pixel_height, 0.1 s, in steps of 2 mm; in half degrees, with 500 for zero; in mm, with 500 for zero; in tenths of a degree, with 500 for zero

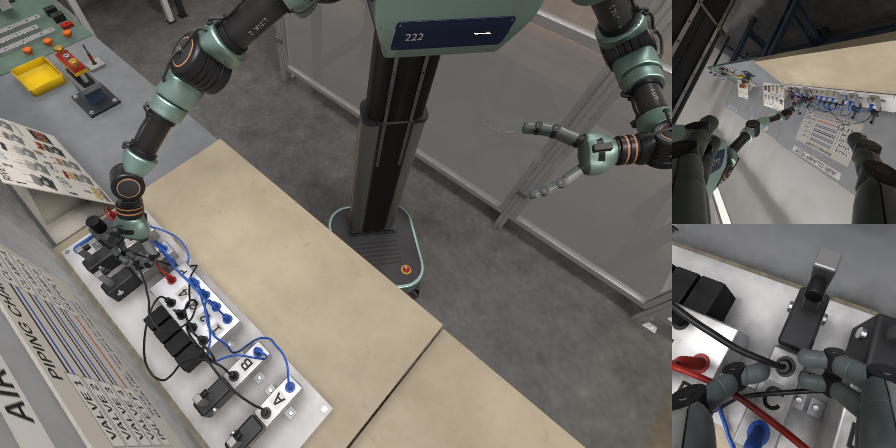R -501 881 394, -16 86 -49, -95 0 31, 24, tips 0 -21 130, 12 20 131, -12 20 131. L 441 601 522, -93 35 12, 2 36 -93, 126, tips 0 75 145, 12 -74 147, -12 -74 147. Base. Camera 1780, 2 86 51, 100 -2 0

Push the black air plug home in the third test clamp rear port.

R135263449500500500491t500504500i500496500m500496500 L532159590 B500500500
